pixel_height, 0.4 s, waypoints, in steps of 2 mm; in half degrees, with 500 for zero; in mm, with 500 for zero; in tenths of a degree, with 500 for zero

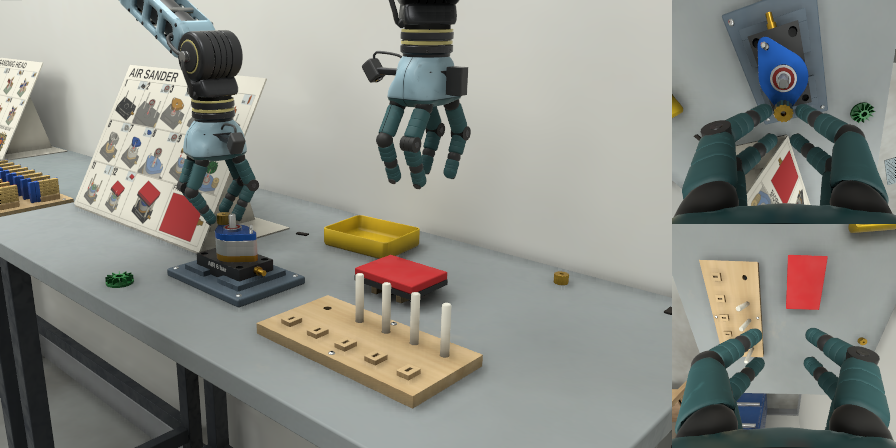R 102 189 837, 0 100 0, 68 0 74, 44, tips 18 -30 131, 19 30 131, -19 31 131, -19 -31 131. L -173 285 1004, 0 100 1, -87 0 -50, 23, tips 19 19 131, 19 -20 131, -19 -15 130, -19 15 130. Base. Camera 1258, 0 29 96, 100 1 0

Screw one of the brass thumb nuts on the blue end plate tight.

R422169534500500500500t501499500i500501500m500500500r500500500 L210213486501380500495t500496500i500505500m500500502r500500502 B500500500
